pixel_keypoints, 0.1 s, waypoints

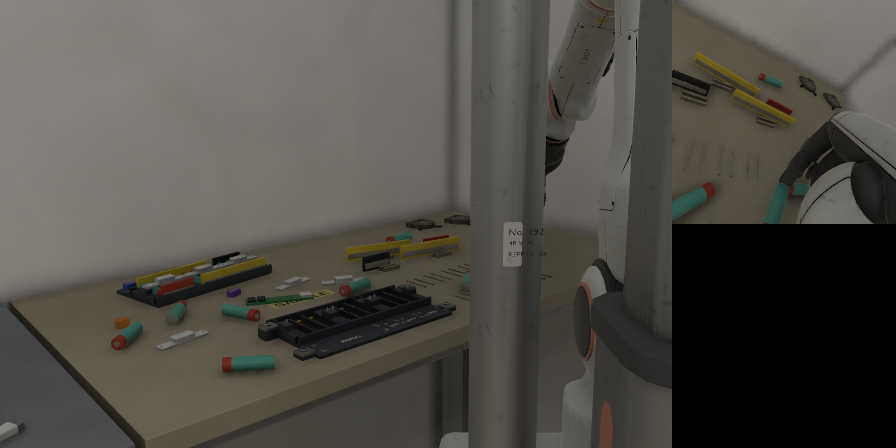R 303 27 1173, 4 97 22, -20 -21 96, 38, tips 22 25 177, 22 106 178, 10 62 91, -14 58 81, -31 59 74. Base. Camera 1149, -3 -98 -21

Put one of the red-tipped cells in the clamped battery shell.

R636425475640533481629525469t501511499i501489499m499502499r499502499l500500500 B500500500
